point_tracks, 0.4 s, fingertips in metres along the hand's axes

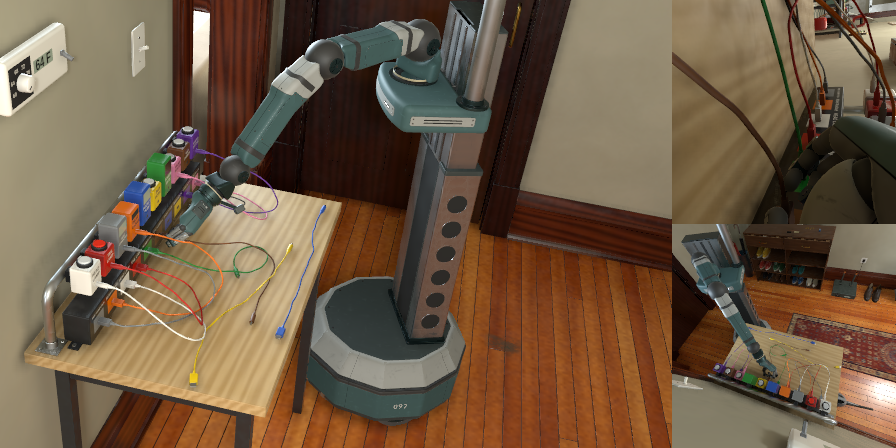R -413 39 2015, -75 51 43, -16 49 -86, 8, tips 18 30 107, 18 64 108, 6 43 74. Base. Camera 1216, 11 -83 -55
0: (201.1, 213.7, 1.964)
1: (170.3, 235.8, 2.027)
2: (166.4, 241.5, 2.003)
3 thumb: (0.018, 0.030, 0.107)
4 index: (0.018, 0.064, 0.108)
5 middle: (0.006, 0.043, 0.074)
base: (0.000, 0.000, 0.000)

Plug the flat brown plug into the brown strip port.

0: (201.1, 213.3, 1.963)
1: (169.8, 236.0, 2.023)
2: (166.9, 240.4, 2.005)
3 thumb: (0.018, 0.034, 0.106)
4 index: (0.018, 0.058, 0.108)
5 middle: (0.006, 0.044, 0.074)
